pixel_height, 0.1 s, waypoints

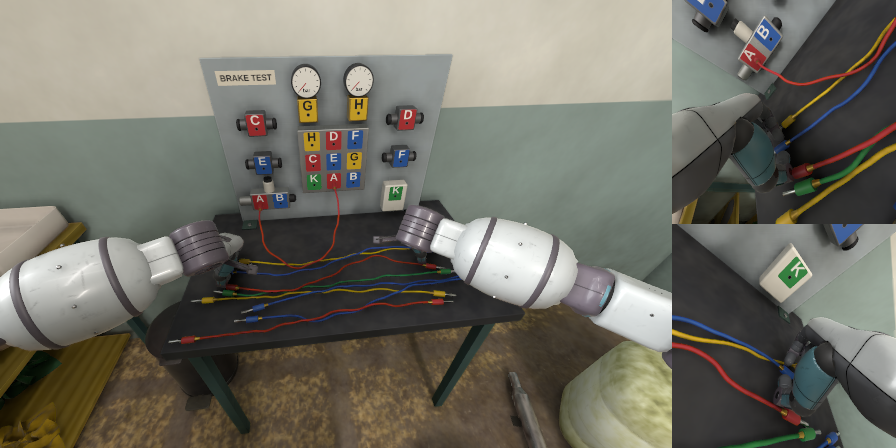R 259 553 578, 31 95 9, 27 -18 95, 9, tips 24 38 133, 26 79 135, 9 55 93. L -292 554 493, -28 96 6, 0 6 -100, 9, tips 24 -37 133, 26 -79 135, 9 -54 93. Base. Head -3 38. Camera 557, 0 62 79, 100 0 0

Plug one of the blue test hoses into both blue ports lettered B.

R423251000500500499497t500503501i501495500m500500500 L227272001500501500496t500496500i500504500m500499500 B501500500
